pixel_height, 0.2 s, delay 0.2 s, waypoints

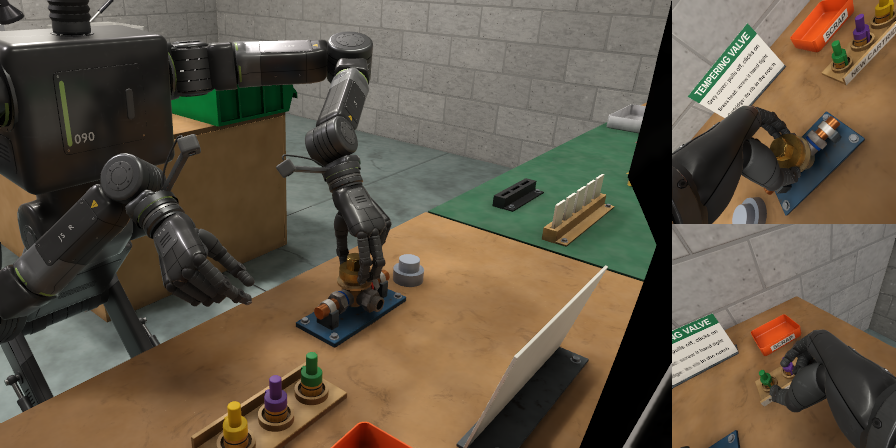R -116 402 689, 76 64 5, 6 0 -100, 19, tips 15 23 124, 15 70 125, 6 44 75, -10 40 66, -22 39 59. L 43 472 882, 0 100 0, -56 0 83, 46, tips 15 -16 124, 24 -78 125, 7 -77 125, -10 -43 55, -22 -42 50. Base. Camera 563, 1 40 91, 100 -2 0

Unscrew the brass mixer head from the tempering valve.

R243287161500499499499t500500500i500500500m500499500r500500501l500500500 L355266094500399500486t502474494i498515497m500514496r500500500l501500500 B500499500
